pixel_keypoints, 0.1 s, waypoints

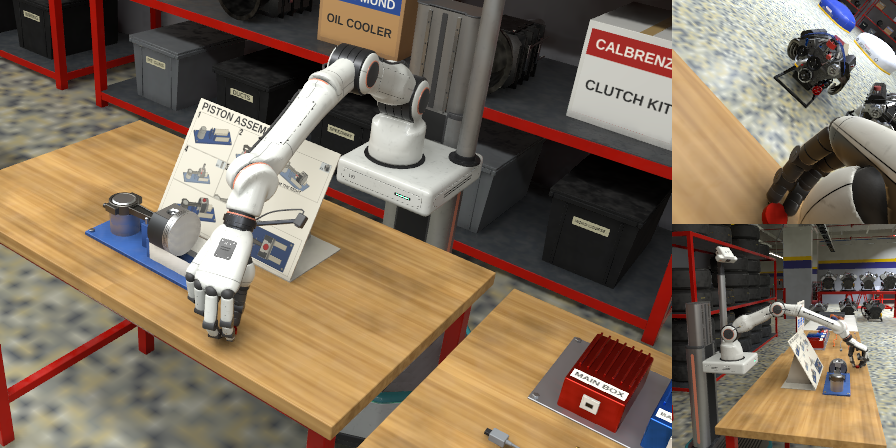R -210 199 1577, -8 86 51, -34 45 -82, 20, tips 22 44 176, 34 86 178, 9 85 178, -14 58 91, -30 56 82. Camera 1009, 9 -86 -50

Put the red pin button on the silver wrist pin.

R388542504391613500385623508t501520494i498490497m499489496r500500494l501501496
